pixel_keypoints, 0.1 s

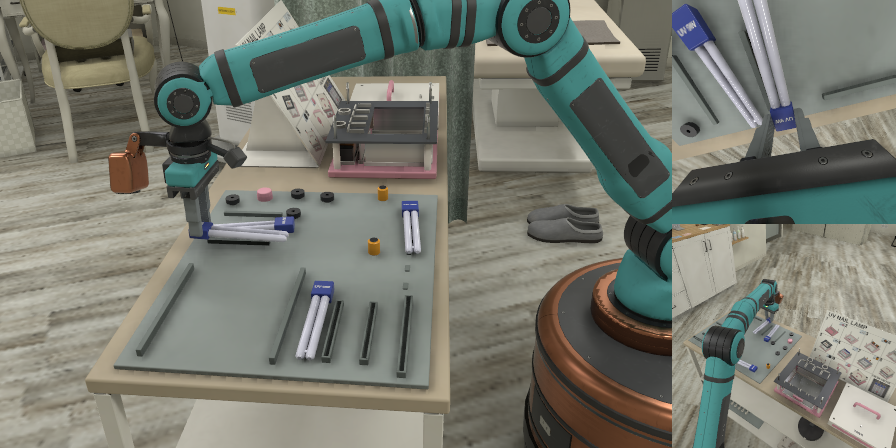R -228 -1 1165, 2 87 48, -19 48 -86, 29. Camera 610, -5 -87 -48

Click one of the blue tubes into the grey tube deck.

R368338498378436487375444509
